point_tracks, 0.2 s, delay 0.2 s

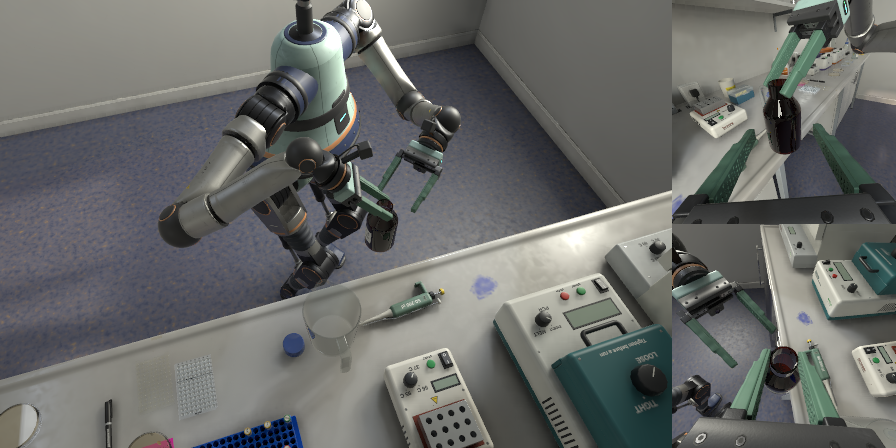R 103 -36 944, 70 38 60, 6 81 -58, 37. L 139 -59 1013, -54 82 -21, -83 -47 31, 80. Camera 1891, 0 -56 -83
0: (344.5, 181.1, 0.871)
1: (382.1, 195.4, 0.960)
2: (385.4, 216.6, 0.927)
10: (422.7, 155.3, 1.039)
11: (377.5, 187.1, 1.029)
12: (415.9, 206.8, 0.998)

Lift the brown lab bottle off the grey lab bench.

0: (344.4, 180.9, 0.871)
1: (383.1, 201.9, 0.949)
2: (384.3, 209.4, 0.937)
10: (418.1, 164.3, 1.032)
11: (372.6, 196.4, 1.022)
12: (411.1, 216.5, 0.991)
